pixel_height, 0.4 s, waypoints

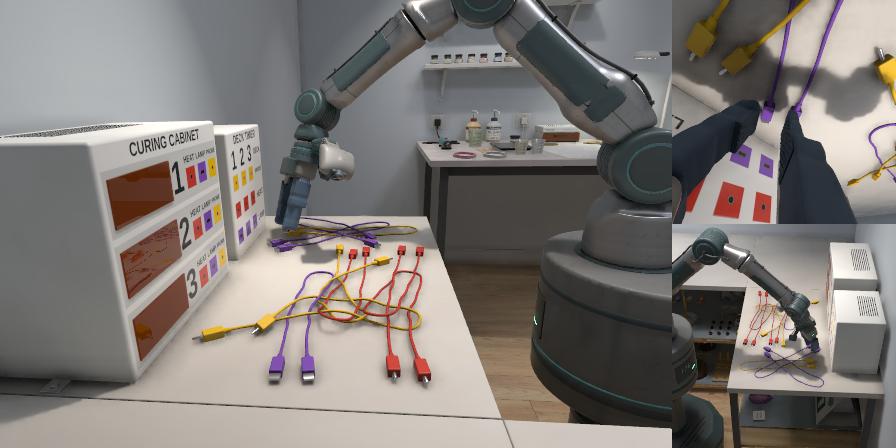R -106 265 862, -26 92 -28, 50 -12 -86, 27. Base. Camera 314, -1 30 96, 100 3 0

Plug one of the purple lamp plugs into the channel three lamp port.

R286228038500500501500 B500500500
